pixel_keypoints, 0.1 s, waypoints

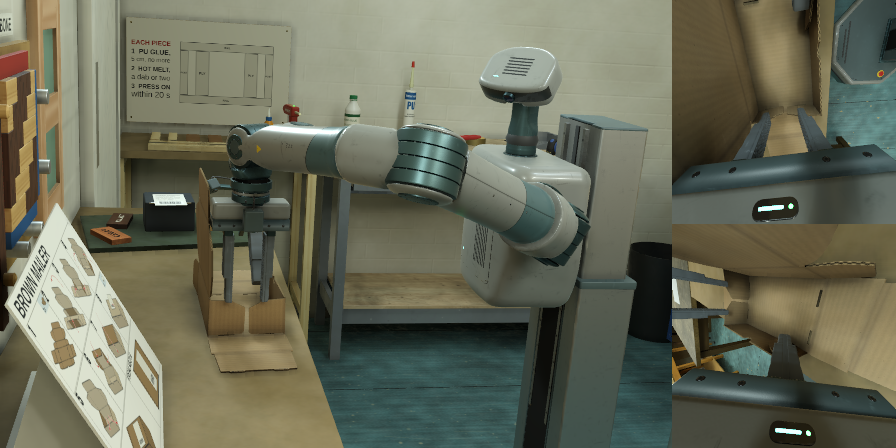R -152 105 1591, 11 90 -41, -24 43 87, 0. L -155 120 1406, -7 97 25, 97 0 26, 51. Base. Camera 551, 6 -97 -25

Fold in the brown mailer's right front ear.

R409472511414551512412556512 L412513500431612501388614500 B499500500
